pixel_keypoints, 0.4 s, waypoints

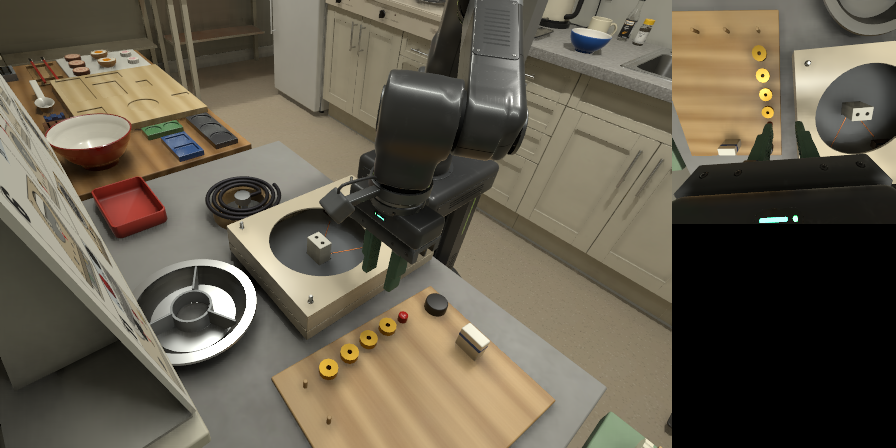R 60 64 527, -8 76 64, -64 -53 56, 31. Base. Camera 1345, 8 -76 -65

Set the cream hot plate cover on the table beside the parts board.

R535455569539576557510538564 B500500500
